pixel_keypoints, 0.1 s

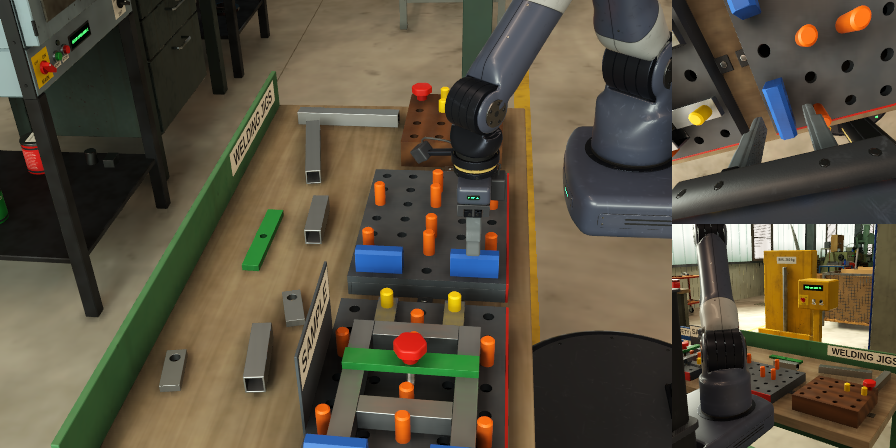R 213 21 1313, 7 84 54, 17 -54 82, 46. Base. Camera 842, -6 -84 -54

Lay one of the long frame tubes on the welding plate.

R629392519627510519629476518 B500500500
